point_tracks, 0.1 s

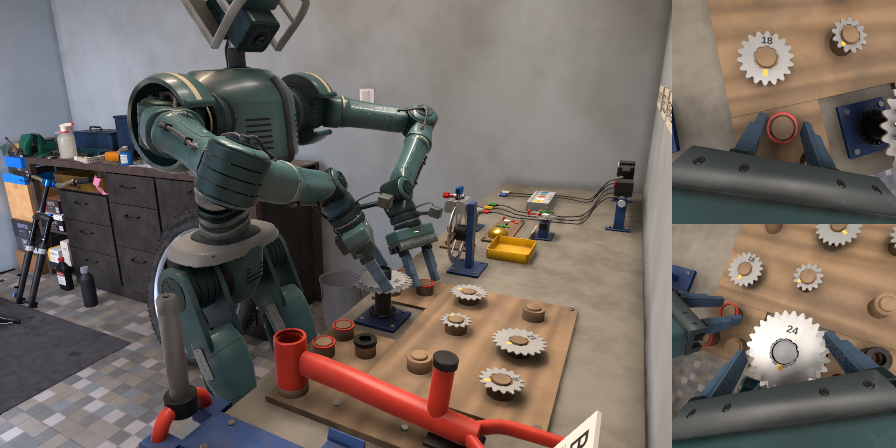R 95 99 970, 53 81 24, -2 30 -95, 108. L 201 124 1087, 29 95 -13, -83 18 -53, 48. Base. Camera 469, -3 -96 -28
0: (350.9, 224.0, 0.941)
1: (379.8, 260.4, 1.031)
2: (384.6, 285.7, 0.909)
10: (407.3, 227.5, 1.102)
11: (412.7, 281.6, 1.068)
12: (434.8, 274.3, 1.105)
base: (0.000, 0.000, 0.000)

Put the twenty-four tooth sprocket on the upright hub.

0: (350.8, 224.1, 0.941)
1: (379.7, 260.4, 1.032)
2: (384.5, 286.0, 0.908)
10: (407.4, 227.5, 1.102)
11: (414.6, 281.0, 1.071)
12: (433.1, 274.9, 1.102)
